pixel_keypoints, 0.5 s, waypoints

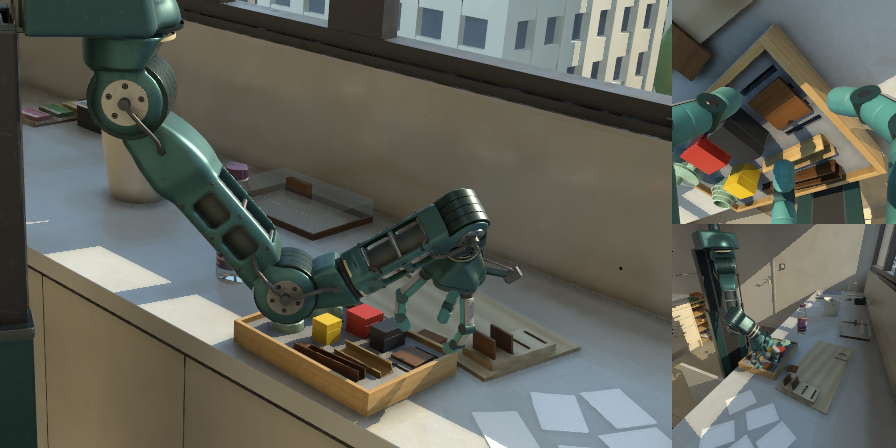R 151 161 1600, -24 84 49, -46 34 -82, 70, tips 0 -43 153, 37 22 153, -37 22 153. Base. Camera 1663, 7 -94 -35

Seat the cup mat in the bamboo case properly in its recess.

R636598485609654494596707491t500499500i501500500m499500500
